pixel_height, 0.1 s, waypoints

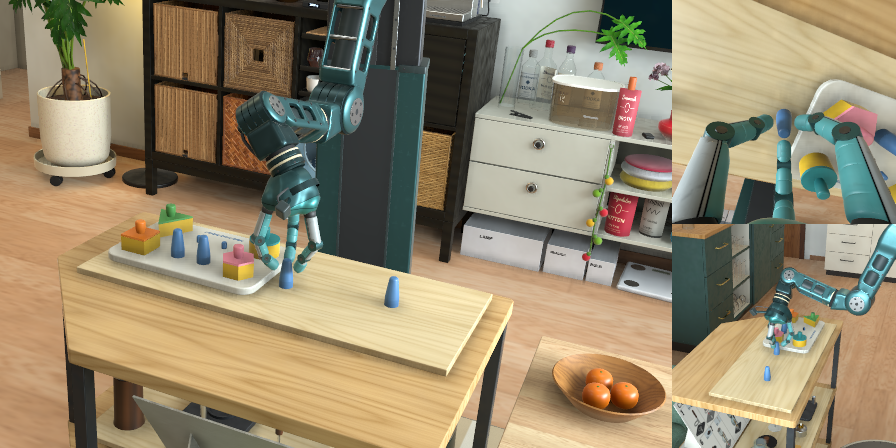R -41 587 1272, -1 100 -3, -81 1 58, 30, tips 0 -24 153, 20 12 152, -20 12 152. Base. Camera 647, 3 38 93, 100 -7 0

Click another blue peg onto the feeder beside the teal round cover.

R286267046503500499499i500500500m500500500 B500500500
